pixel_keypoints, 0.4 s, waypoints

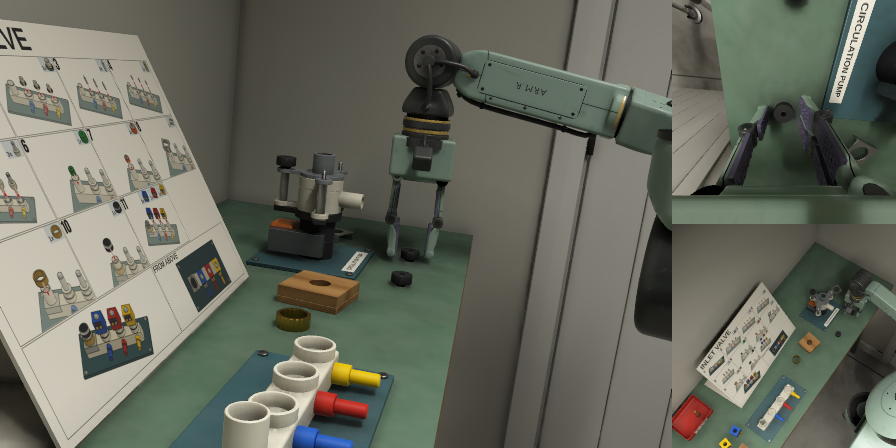R 105 26 1025, -10 97 21, -99 -13 10, 38. Base. Camera 261, 10 -97 -21

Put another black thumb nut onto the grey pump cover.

R585404501588533502559528500 B500500500
